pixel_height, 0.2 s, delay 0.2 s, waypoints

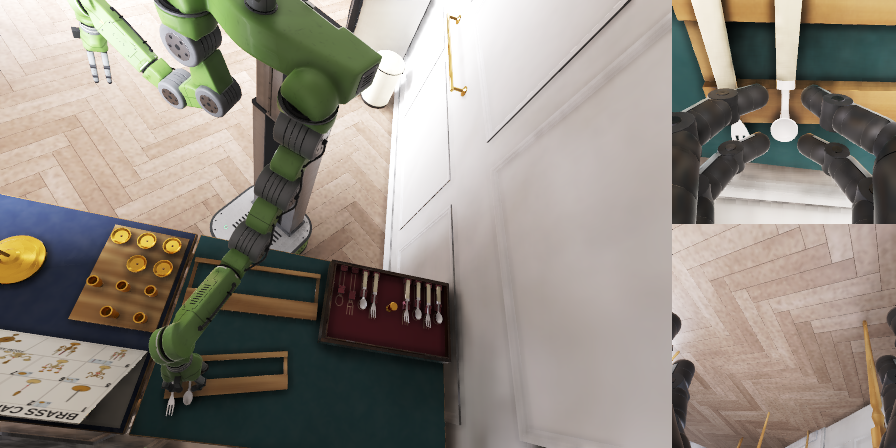R -637 912 983, -28 95 13, 33 23 -92, 126, tips 18 -74 147, 18 74 147, -18 74 147, -18 -74 147. L -185 1052 -20, 1 94 -33, 100 0 5, 20, tips 18 18 147, 18 -18 147, -18 -17 147, -18 18 146. Base. Camera 1100, 20 88 43, 97 -22 0

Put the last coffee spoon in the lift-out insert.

R098059188500500500500 L189380026500500500501t500500500i500500501m500501500r500500500 B500500500
